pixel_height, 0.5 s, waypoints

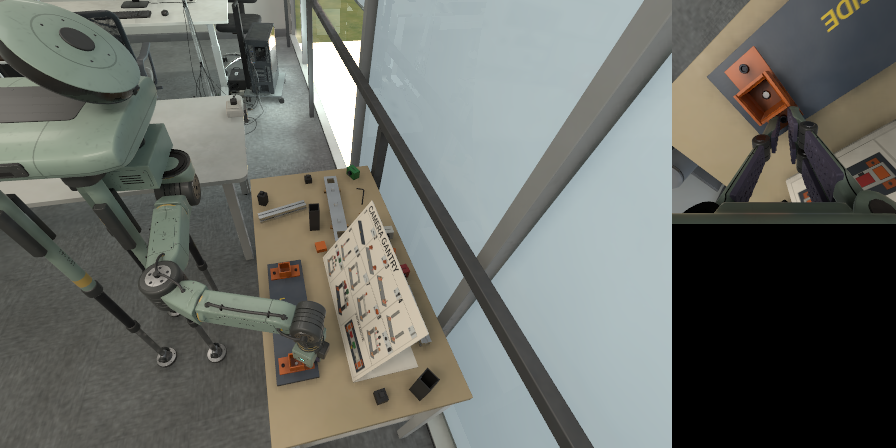R -35 901 284, 0 100 0, 42 0 91, 12. Base. Camera 939, 3 76 65, 100 -4 0

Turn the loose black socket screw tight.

R310358039500489500489 B500500500
